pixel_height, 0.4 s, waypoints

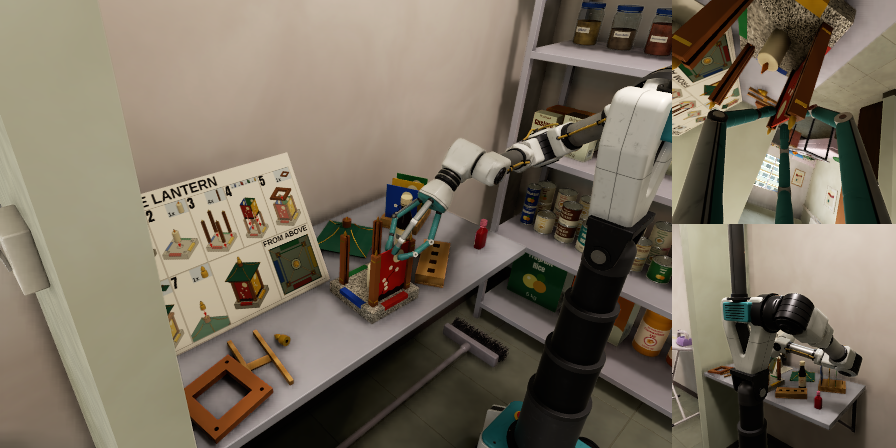R 149 639 964, -59 64 -49, 62 -2 -79, 25, tips 0 -21 199, 15 10 199, -15 10 199. Base. Camera 808, 0 50 86, 100 -1 0

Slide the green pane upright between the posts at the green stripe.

R396245185500500500502t500501500i502500501m499500500 B500500500
